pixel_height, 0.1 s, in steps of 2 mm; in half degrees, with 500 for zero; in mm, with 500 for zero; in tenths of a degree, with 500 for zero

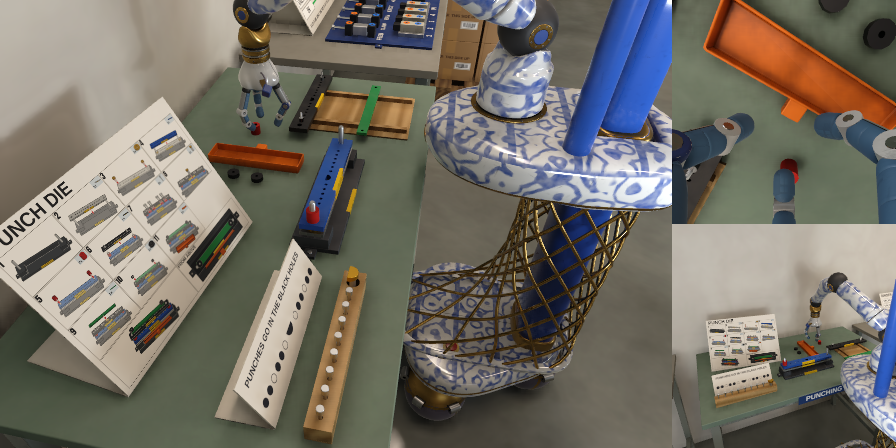R -171 617 1069, 0 100 0, -98 0 20, 52, tips 0 -34 147, 30 17 146, -29 17 147. Base. Camera 1530, 0 66 75, 100 0 0

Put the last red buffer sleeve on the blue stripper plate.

R257111453500500501501t500500500i501500500m500500500
